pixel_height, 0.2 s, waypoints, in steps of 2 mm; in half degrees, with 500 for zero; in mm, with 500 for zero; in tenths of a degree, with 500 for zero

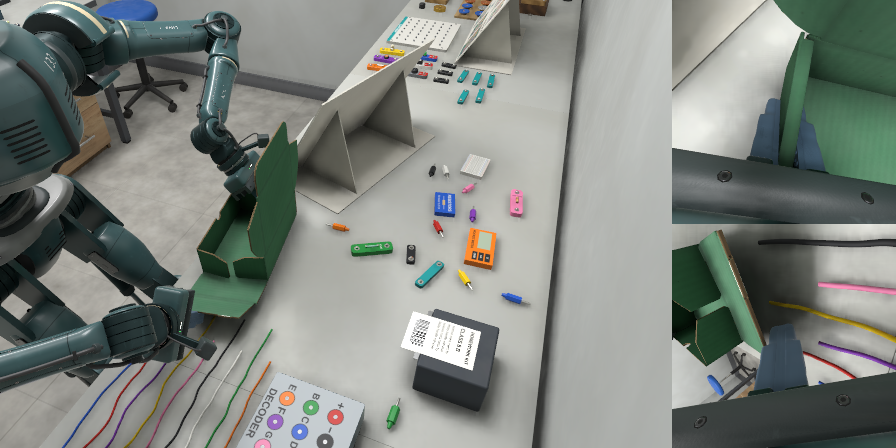R -247 719 534, 16 73 66, -17 68 -72, 0. L -137 734 854, 61 77 -17, -20 -6 -98, 9. Base. Camera 1558, 0 68 73, 100 0 0

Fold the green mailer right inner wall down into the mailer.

R205297435496498504501 L273207410503501498497 B500501500
